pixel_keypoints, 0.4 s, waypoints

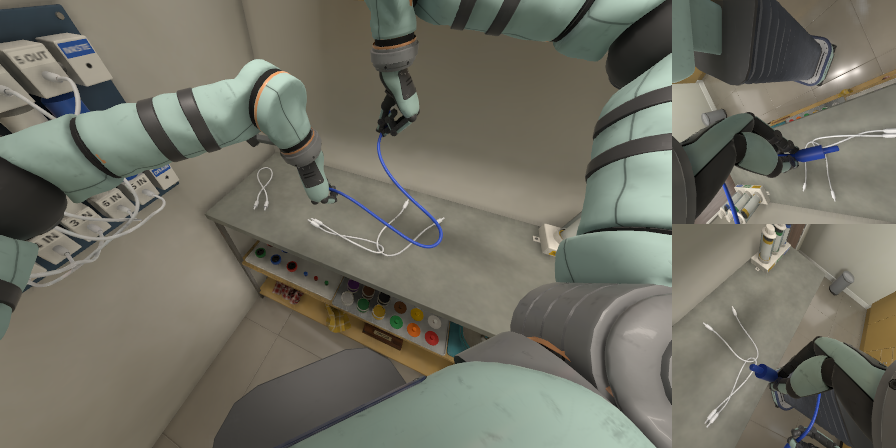R 91 -182 433, -32 29 90, 73 68 4, 0, tips 13 34 105, 14 45 106, 6 38 53. L -17 -71 458, 30 -7 95, -26 -97 1, 0, tips 12 -32 104, 22 -42 106, 3 -41 104. Base. Head -20 48. Camera 1491, 1 -65 -76

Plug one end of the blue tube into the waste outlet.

R544295670517373619526378617t503528486i506471484m500500499 L447351269468383344468400347t502481493i494513494m501505498 B500500500
